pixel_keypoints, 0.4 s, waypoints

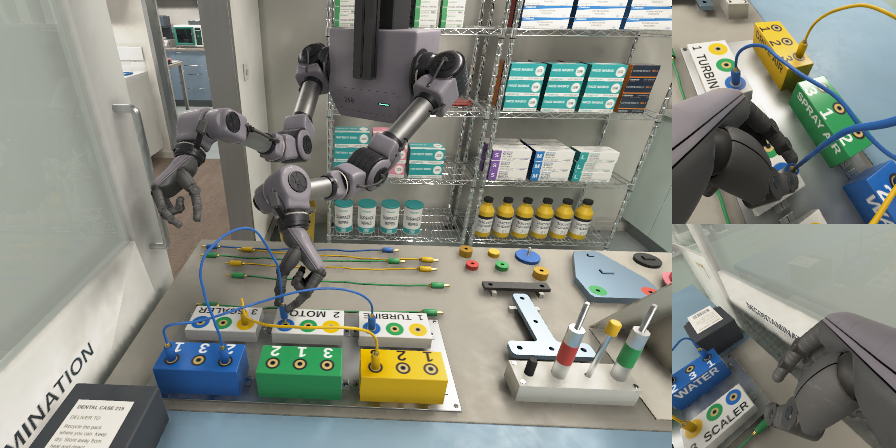R -299 -10 770, 45 88 -14, -84 36 -40, 11, tips 15 28 124, 22 64 125, 5 44 74, -11 40 66, -27 37 59. L -90 142 694, -46 87 -17, -89 -44 10, 0, tips 12 -36 124, 21 -57 126, 5 -45 63, -12 -43 56, -28 -40 51. Base. Camera 537, 1 -88 -48

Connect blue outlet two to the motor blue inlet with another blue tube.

R327414499356488497344496501t500500500i500500500m500499499r500500500l499500500 L480533505447618504453623505t503491497i500509497m500500501r500501501l500501501 B500500500
